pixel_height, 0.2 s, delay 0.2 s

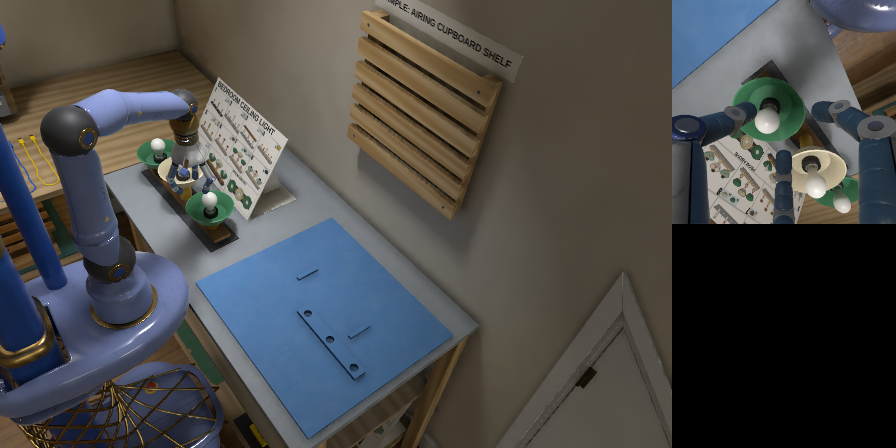R -309 959 1094, 0 100 0, -91 0 43, 59, tips 0 -37 146, 33 19 147, -33 19 146. Base. Camera 1200, 6 70 71, 100 -8 0

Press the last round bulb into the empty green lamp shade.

done
